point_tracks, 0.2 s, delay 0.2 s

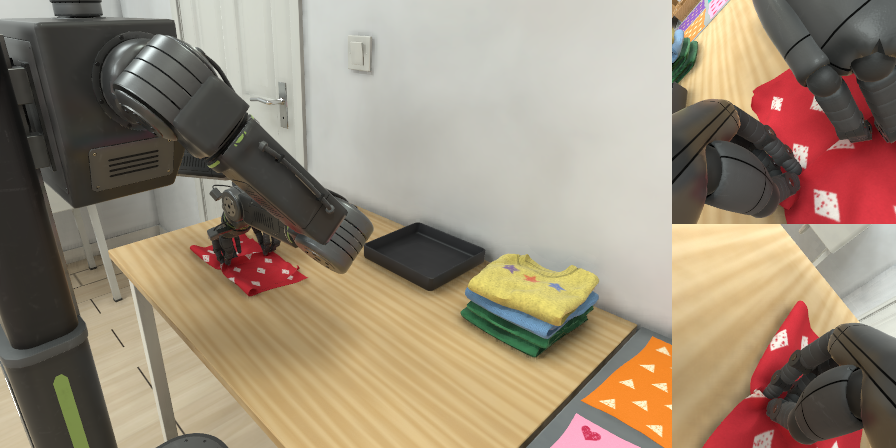R -247 85 1089, 6 89 46, -68 -30 67, 0, tips 13 39 102, 20 47 105, 3 47 104, -11 43 102, -24 45 91. L -171 58 1146, 1 91 41, -68 -30 67, 0, tips 13 -41 102, 18 -50 105, 3 -47 104, -11 -44 102, -23 -46 92. Base. Camera 1311, -1 -91 -42
0: (217.6, 213.1, 1.033)
1: (229.0, 261.9, 1.082)
2: (224.4, 258.7, 1.095)
3: (0.013, 0.039, 0.102)
4: (0.020, 0.047, 0.105)
5: (0.003, 0.047, 0.104)
6: (-0.011, 0.043, 0.102)
7: (-0.024, 0.045, 0.091)
10: (259.9, 200.6, 1.096)
11: (261.0, 245.8, 1.152)
12: (265.9, 248.6, 1.139)
13: (0.013, -0.041, 0.102)
14: (0.018, -0.050, 0.105)
15: (0.003, -0.047, 0.104)
16: (-0.011, -0.044, 0.102)
17: (-0.023, -0.046, 0.092)
base: (0.000, 0.000, 0.000)

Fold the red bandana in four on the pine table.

0: (218.0, 216.0, 1.036)
1: (230.2, 265.1, 1.082)
2: (223.7, 260.6, 1.101)
3: (0.013, 0.025, 0.104)
4: (0.018, 0.055, 0.105)
5: (0.003, 0.057, 0.105)
6: (-0.011, 0.058, 0.103)
7: (-0.024, 0.058, 0.092)
10: (260.1, 203.4, 1.099)
11: (260.3, 247.8, 1.158)
12: (267.0, 251.7, 1.139)
13: (0.013, -0.026, 0.104)
14: (0.017, -0.056, 0.105)
15: (0.003, -0.057, 0.105)
16: (-0.011, -0.054, 0.102)
17: (-0.024, -0.058, 0.092)
